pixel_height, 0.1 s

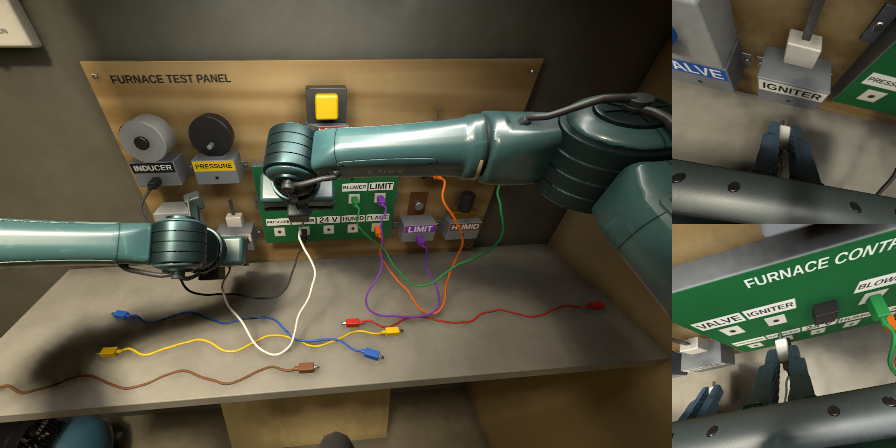R -66 282 440, -7 77 63, 100 2 8, 12. L -214 376 411, -6 73 68, 100 1 8, 12. Base. Head 0 35. Camera 479, 0 58 81, 100 0 0

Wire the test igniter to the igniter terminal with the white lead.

R301208199499500500488 L230254104501500501488 B500500500
